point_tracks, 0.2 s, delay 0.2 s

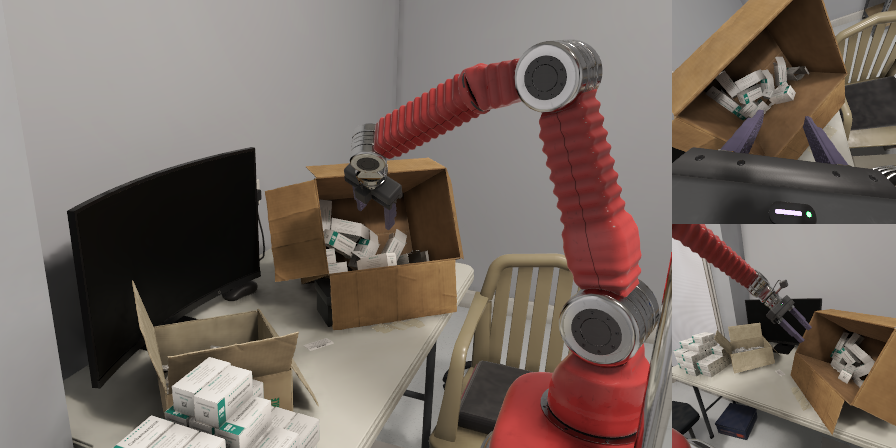R 96 -24 1487, 10 47 88, 76 53 -38, 75. Camera 1490, 0 -95 -32
0: (372.3, 187.1, 1.382)
1: (359.6, 202.9, 1.505)
2: (390.4, 223.7, 1.469)

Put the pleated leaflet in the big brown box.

done
